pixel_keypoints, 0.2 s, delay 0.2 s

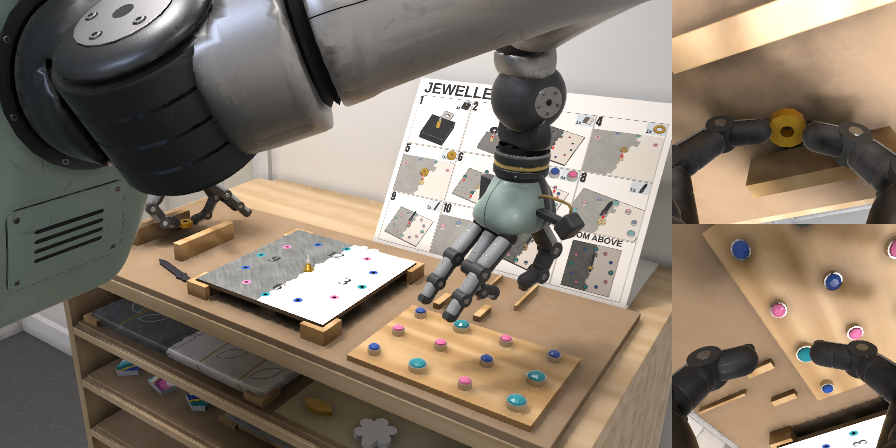R 204 82 808, 0 93 37, -88 18 -44, 31, tips 0 -25 129, 23 102 129, 0 24 131, -23 102 129. L -257 2 1181, 2 93 36, -85 20 -48, 18, tips 0 20 128, 23 -103 129, 0 -15 130, -23 -101 131. Base. Camera 465, -1 -93 -36

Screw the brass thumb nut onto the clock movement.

R679459500685595499654607501t500500501i500500500m500500500r500500500 L343392497344495500357490494t500488494i500499499m500520488r500498497 B500500500
